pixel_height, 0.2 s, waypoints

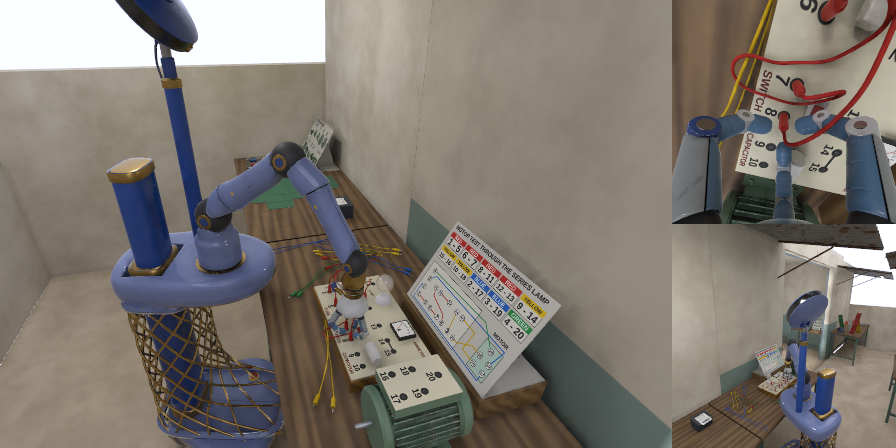R 51 830 841, -1 100 0, 99 1 11, 28, tips 0 -23 133, 19 11 133, -19 11 133. Base. Camera 909, 0 48 88, 100 -1 0

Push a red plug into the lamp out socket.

R351324109501500500502t500500500i500500500m500500500 B500500500
